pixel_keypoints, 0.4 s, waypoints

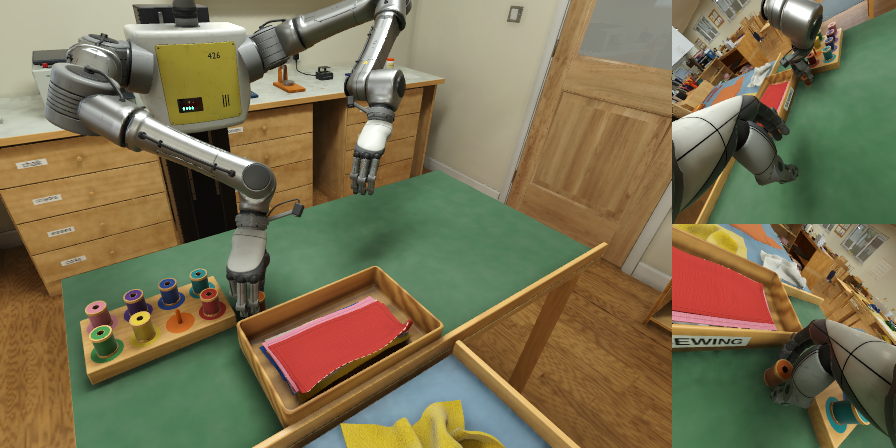R -163 155 786, -3 84 54, -13 54 -83, 44, tips 14 21 134, 25 80 136, 7 80 135, -11 43 71. L 66 -101 934, -3 84 55, 30 -51 81, 50, tips 13 -18 134, 25 -84 135, 7 -83 135, -11 -84 131. Base. Camera 1360, 4 -84 -55

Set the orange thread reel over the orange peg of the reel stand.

R415541500424598494416625507t501505500i500492500m500495500r500500499 L530366500529427503522447497t500500500i500500500m500499500r500499500 B499499500
